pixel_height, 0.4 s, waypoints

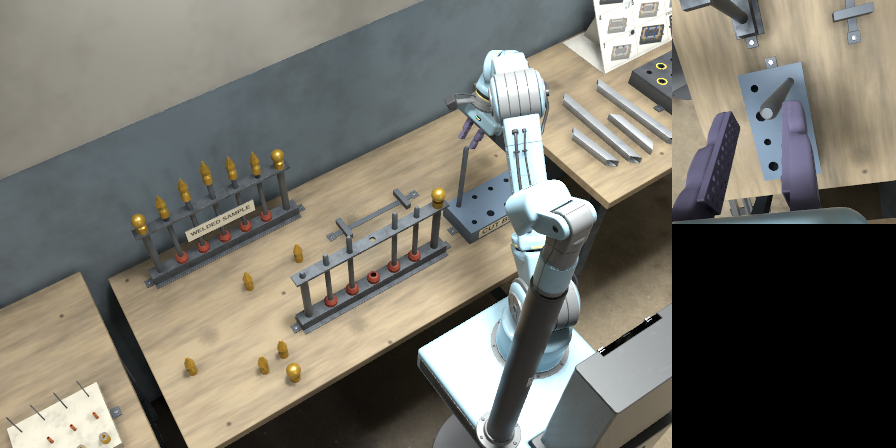R 254 1251 1238, -41 88 -23, -50 0 86, 30. Base. Camera 1562, -4 79 61, 100 6 0

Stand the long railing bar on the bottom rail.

R461152255 B500500500
